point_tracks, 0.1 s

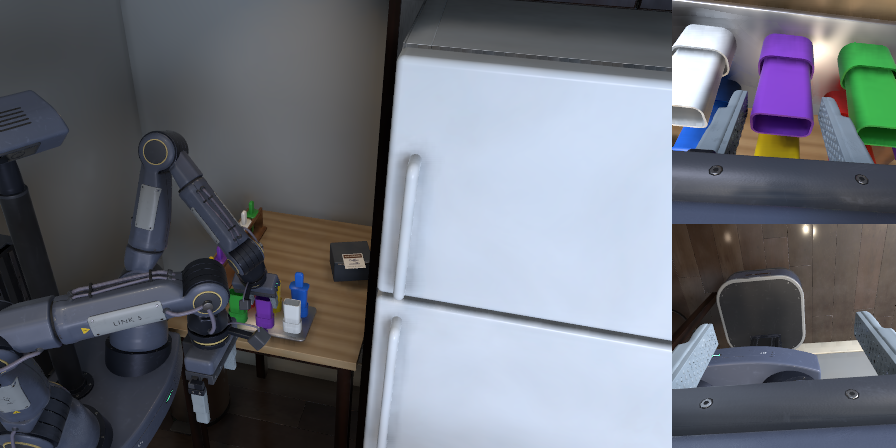R -205 283 996, -3 84 54, -21 52 -83, 110. L -195 208 1549, 8 58 81, -97 -12 19, 56. Base. Camera 1114, 3 -84 -54
0: (210.2, 335.8, 0.931)
1: (229.9, 359.9, 1.050)
2: (200.8, 417.1, 0.943)
10: (253.3, 277.6, 1.452)
11: (248.7, 298.3, 1.556)
12: (275.7, 302.4, 1.542)
base: (0.000, 0.000, 0.000)

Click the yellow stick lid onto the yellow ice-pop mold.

0: (210.1, 335.8, 0.931)
1: (229.8, 359.9, 1.050)
2: (200.8, 417.1, 0.943)
10: (253.1, 272.7, 1.444)
11: (248.5, 293.9, 1.548)
12: (275.6, 298.0, 1.533)
